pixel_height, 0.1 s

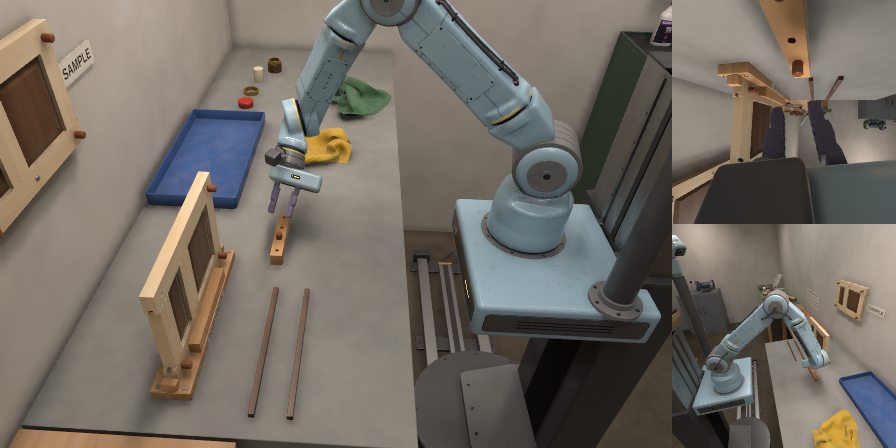R -114 652 849, -26 70 -66, 97 20 -16, 24. Base. Camera 745, 1 63 77, 100 -2 0

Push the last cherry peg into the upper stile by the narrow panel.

R276211080490510487500
